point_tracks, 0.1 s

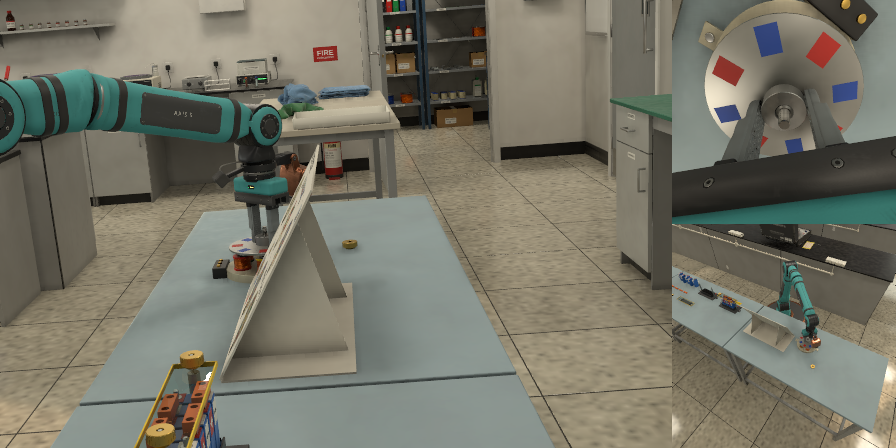R -140 27 1748, 7 97 23, -72 -10 68, 40. Base. Camera 488, -8 -97 -23
0: (258.7, 177.2, 1.721)
1: (274.6, 238.2, 1.728)
2: (254.4, 234.8, 1.769)
base: (0.000, 0.000, 0.000)

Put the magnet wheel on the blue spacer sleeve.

0: (258.7, 177.9, 1.722)
1: (277.0, 239.3, 1.724)
2: (252.2, 235.1, 1.774)
